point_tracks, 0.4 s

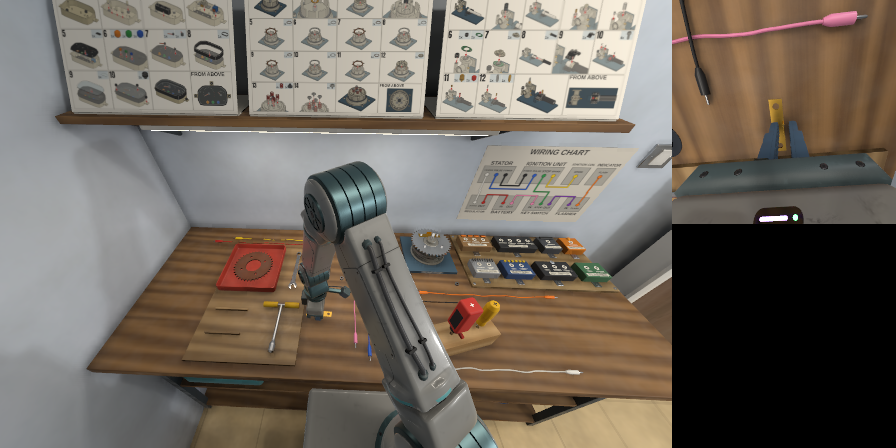R -58 296 794, 0 75 66, -5 66 -75, 14. Base. Head 2 41. Camera 761, 0 -75 -66
0: (315.4, 292.2, 0.715)
1: (318.0, 308.1, 0.807)
2: (316.9, 317.7, 0.781)
base: (0.000, 0.000, 0.000)
head: (0.040, 0.719)

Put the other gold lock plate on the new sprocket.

0: (315.4, 292.2, 0.714)
1: (317.8, 309.9, 0.801)
2: (317.2, 315.6, 0.786)
base: (0.000, 0.000, -0.001)
